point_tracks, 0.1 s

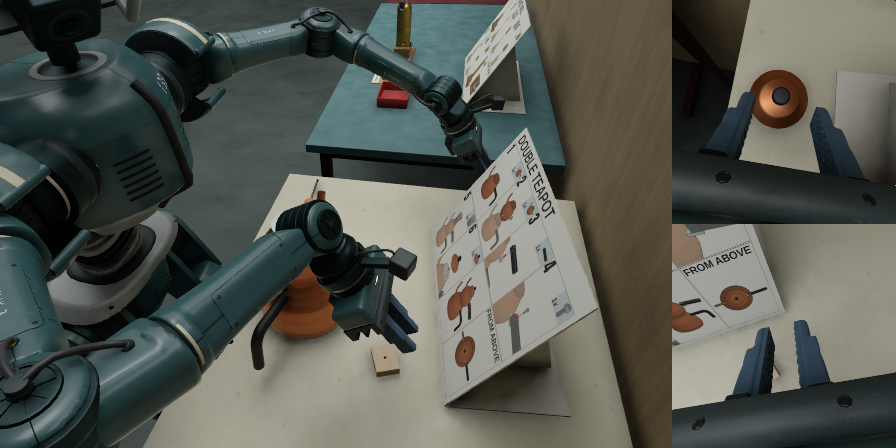R 95 149 609, 60 68 42, -22 65 -73, 19. L 338 -118 1017, 58 69 43, -24 65 -72, 50. Base. Camera 706, -5 -75 -66
0: (353.2, 277.7, 0.559)
1: (407.1, 322.3, 0.624)
2: (403.8, 346.5, 0.595)
10: (461.3, 128.2, 0.965)
11: (485.8, 179.2, 0.991)
12: (485.9, 161.4, 1.042)
base: (0.000, 0.000, 0.000)

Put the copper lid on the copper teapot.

0: (352.9, 277.7, 0.559)
1: (406.9, 322.3, 0.624)
2: (403.6, 346.5, 0.595)
10: (462.1, 128.6, 0.963)
11: (486.7, 179.5, 0.990)
12: (486.5, 161.7, 1.040)
